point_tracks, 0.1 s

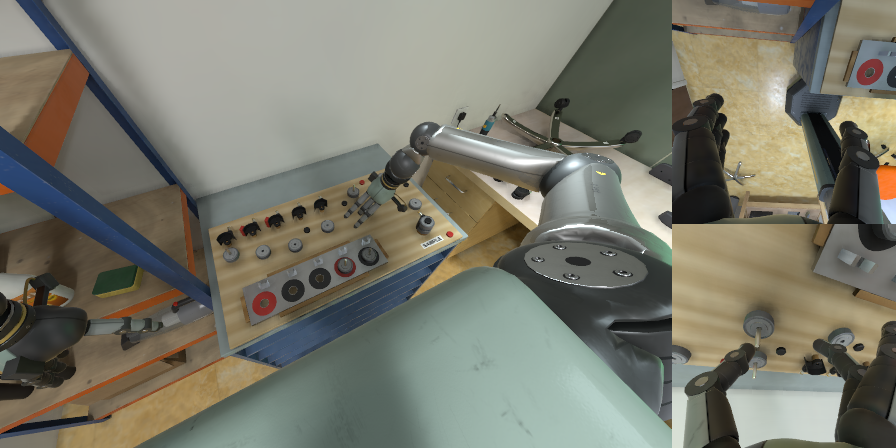R 115 -65 788, -28 40 87, -67 57 -47, 67, tips 0 -43 145, 23 101 130, 0 41 147, -23 102 130. L -409 217 398, 0 58 81, 90 -35 25, 126, tips 0 76 145, 23 -74 147, 0 -74 147, -23 -74 147. Base. Camera 1556, 0 -58 -81
0: (383.7, 186.1, 0.683)
1: (375.0, 198.2, 0.809)
2: (360.2, 211.3, 0.768)
3: (0.000, -0.043, 0.145)
4: (0.023, 0.101, 0.130)
5: (0.000, 0.041, 0.147)
6: (-0.023, 0.102, 0.130)
10: (30.0, 332.2, 0.301)
11: (150.3, 325.7, 0.417)
12: (54.5, 366.1, 0.379)
13: (0.000, 0.076, 0.145)
14: (0.023, -0.074, 0.147)
15: (0.000, -0.074, 0.147)
16: (-0.023, -0.074, 0.147)
base: (0.000, 0.000, 0.000)

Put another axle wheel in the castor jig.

0: (385.8, 181.6, 0.708)
1: (377.2, 193.9, 0.833)
2: (362.7, 206.4, 0.793)
3: (0.000, -0.044, 0.145)
4: (0.023, 0.102, 0.129)
6: (-0.023, 0.102, 0.129)
10: (29.9, 332.3, 0.301)
11: (150.1, 325.8, 0.417)
12: (54.4, 366.2, 0.380)
